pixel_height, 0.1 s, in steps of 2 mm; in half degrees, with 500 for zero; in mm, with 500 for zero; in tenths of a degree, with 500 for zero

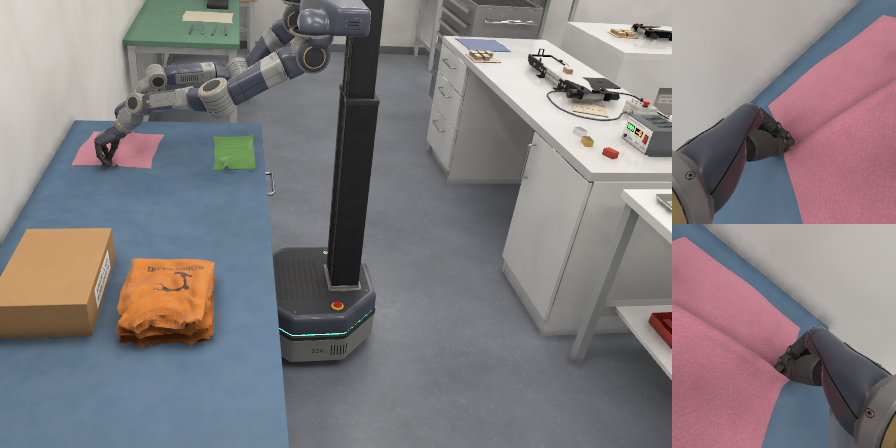R -691 914 2061, -1 100 0, -100 -1 -7, 0, tips 14 66 114, 21 46 124, 4 45 123, -13 47 122, -28 49 109. L -676 912 1816, -1 100 0, 100 1 7, 0, tips 15 -54 122, 23 -51 126, 4 -47 125, -13 -47 122, -28 -49 109. Base. Camera 1727, 4 52 85, 100 -7 0

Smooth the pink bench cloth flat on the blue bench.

R127130409t504501499i499491495m501498498r500502500l500502500 L110159408500500498500t504480489i496518492m501507496r500499500l500499500
